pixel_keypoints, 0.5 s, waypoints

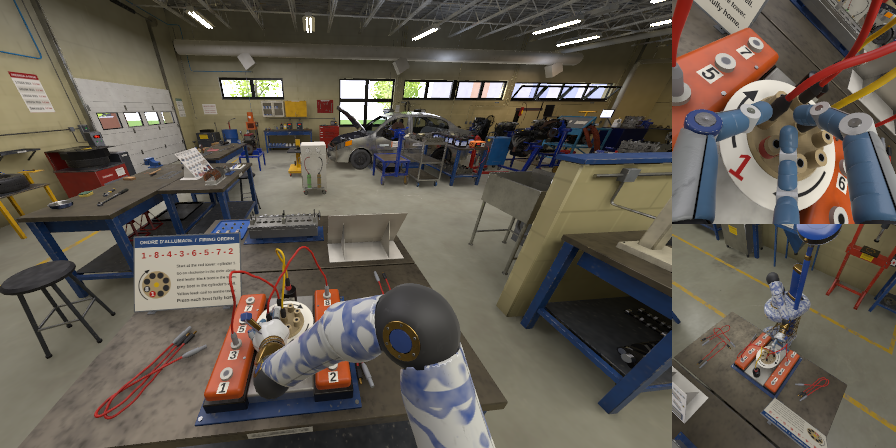R -198 291 678, -30 -2 95, 93 -22 29, 19, tips 0 -21 145, 14 10 145, -9 10 143. Base. Camera 752, 0 -89 -46

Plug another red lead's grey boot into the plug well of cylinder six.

R434684348424652372443642379t500499501i506500502m489501504 B500500500
